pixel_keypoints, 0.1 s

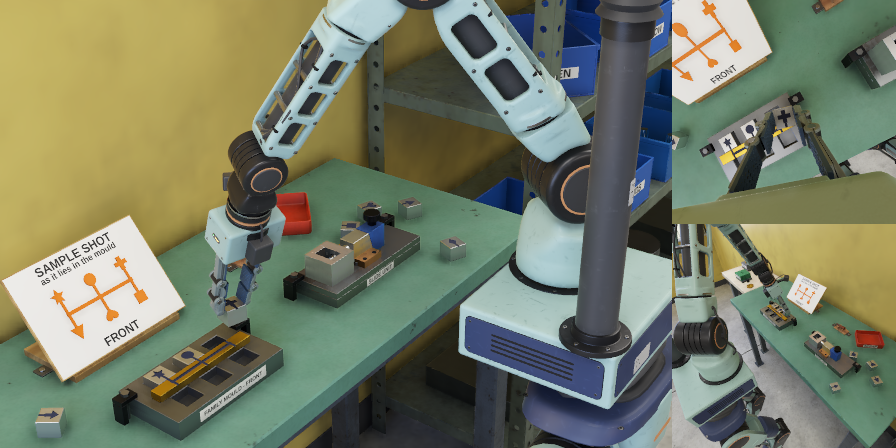R -158 109 1644, -19 68 71, 80 -30 51, 33. Base. Camera 987, -3 -88 -47

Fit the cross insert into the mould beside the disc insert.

R395536505369626501390609501
